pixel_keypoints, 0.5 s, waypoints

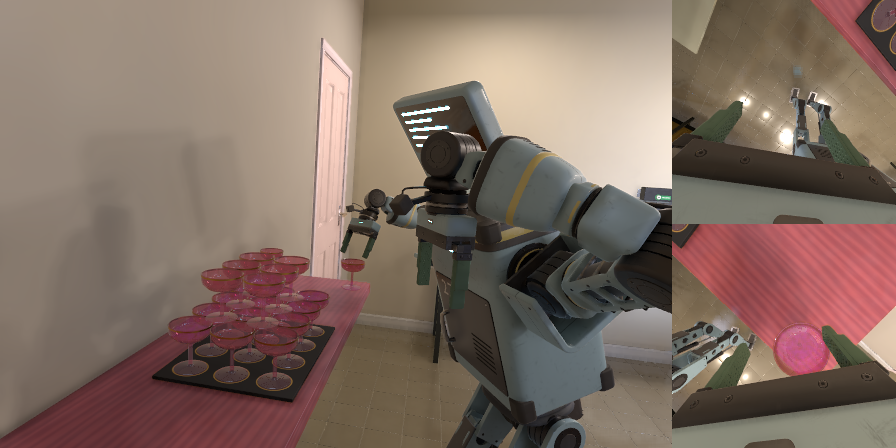R 66 100 1592, -37 91 -18, -68 -13 72, 101. L 163 102 705, -6 99 14, -22 -15 96, 110. Base. Camera 465, 6 -99 -14

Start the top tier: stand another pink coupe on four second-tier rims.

R531496522531546524508536522 L608482500 B500500500
